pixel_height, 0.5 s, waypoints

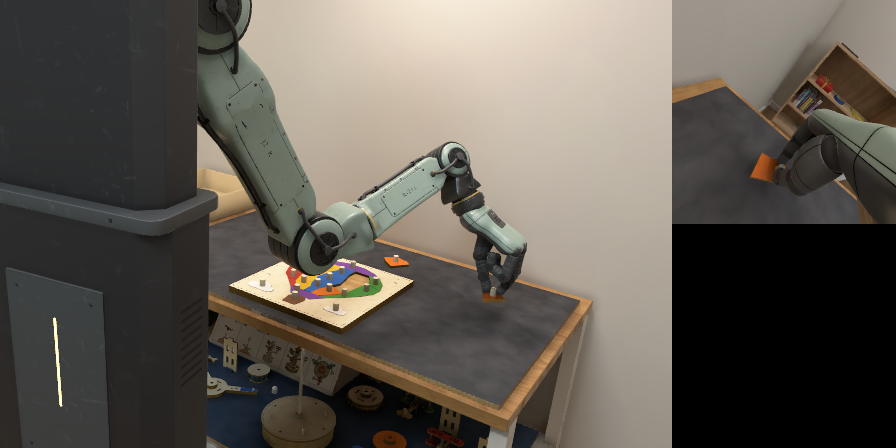R 350 497 1159, 0 100 0, 89 0 -45, 0, tips 19 42 149, 22 69 150, 8 54 78, -13 50 70. Base. Camera 579, 2 32 95, 100 -8 0

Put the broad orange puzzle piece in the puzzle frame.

R457278083500426500500t501505499i500495499m500500501r500500500
